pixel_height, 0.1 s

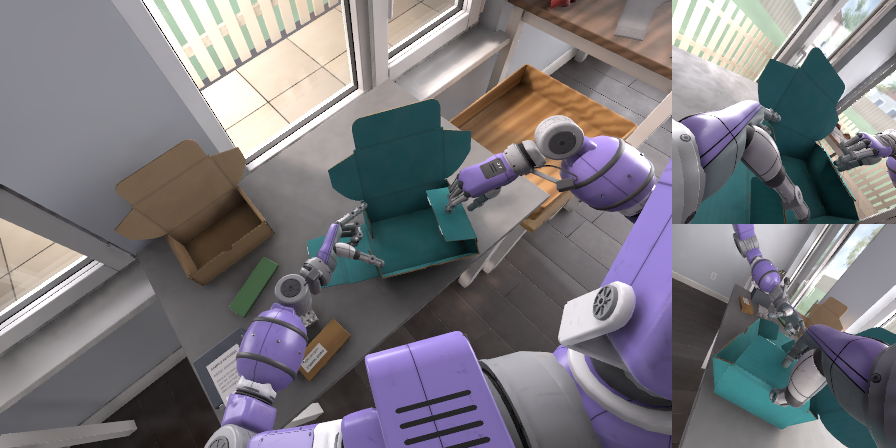R 180 692 364, -28 96 -6, -93 -29 -21, 24, tips 15 19 124, 15 73 125, 6 43 74, -10 40 66. L -17 700 318, 95 25 21, 23 -3 -97, 92, tips 14 26 117, 23 -119 118, 6 -44 74, -10 -40 66. Base. Camera 795, -13 89 44, 99 14 0

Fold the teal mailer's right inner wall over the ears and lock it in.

R460207100500500499499t500500500i500497500m500500500r500500500 L372233095500500500502t500500500i501497498m500501500r500500500 B500500500
